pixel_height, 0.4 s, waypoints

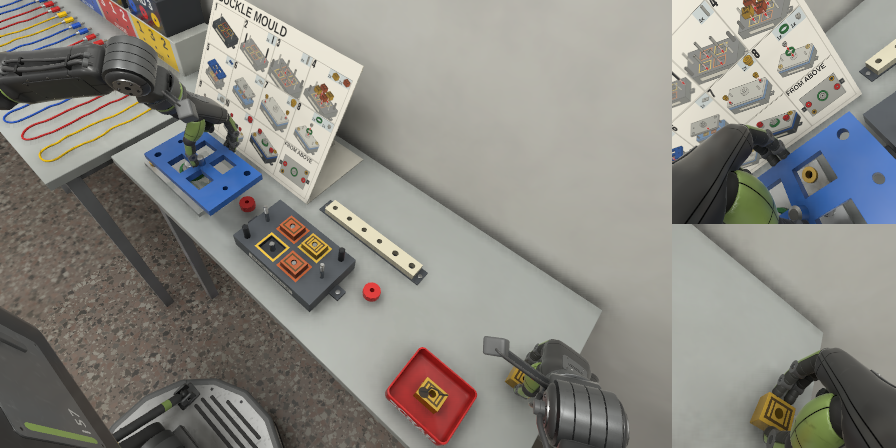R 335 620 146, 0 100 0, 68 0 73, 30, tips 15 23 124, 24 67 126, 6 68 125, -10 40 66, -21 39 59. L -218 533 538, -10 99 -11, -67 -15 -73, 65, tips 15 -7 124, 24 -87 125, 7 -87 126, -10 -43 56, -22 -42 51. Base. Camera 649, 4 82 57, 100 -4 0

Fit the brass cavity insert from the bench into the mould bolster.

R534373053500500500482t502523493i498492497m500488496r500500495l501501496 L211151119499500500485t502471496i498518498m500516498r500500500l501501501 B500500500
